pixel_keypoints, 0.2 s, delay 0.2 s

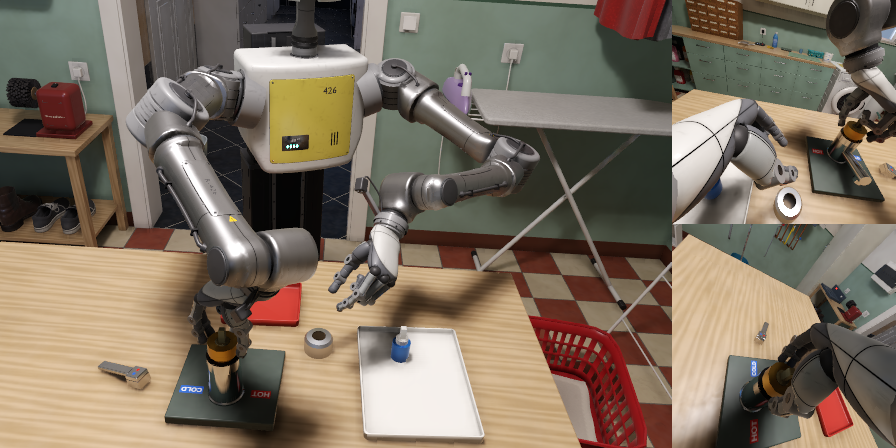R -183 190 887, -6 85 52, -85 -32 42, 54, tips 13 16 134, 26 86 136, 7 86 136, -11 43 71. L 6 127 979, -71 68 17, -30 -51 80, 20, tips 14 -25 134, 16 -76 136, 7 -47 80, -11 -43 71. Base. Camera 773, 6 -85 -52

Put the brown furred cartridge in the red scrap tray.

R383586500399682507375665493t501512499i499490500m500490499r500500500 L551537500499595498505614502t500499500i500500500m500500500r500500500 B500500500
